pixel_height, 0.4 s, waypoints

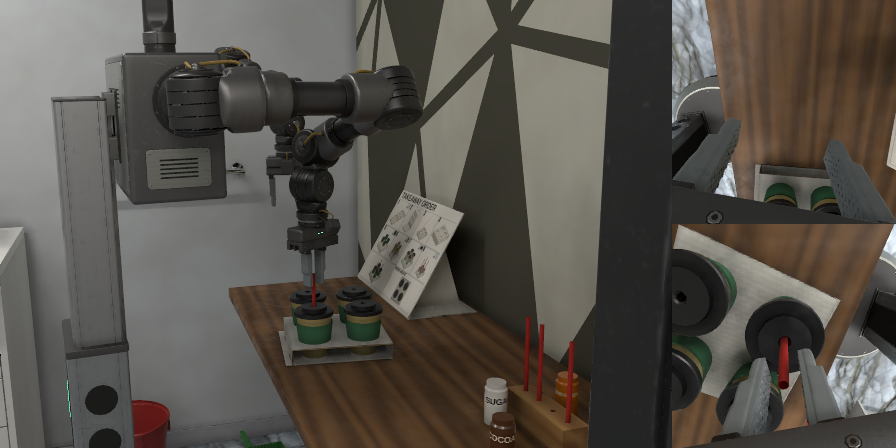R -55 439 1580, 0 100 0, -70 0 -72, 24. L -130 330 1965, 0 100 0, 100 0 1, 70. Base. Camera 614, 0 20 98, 100 1 0

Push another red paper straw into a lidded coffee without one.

R314262213 L288200284500500500500 B500500500
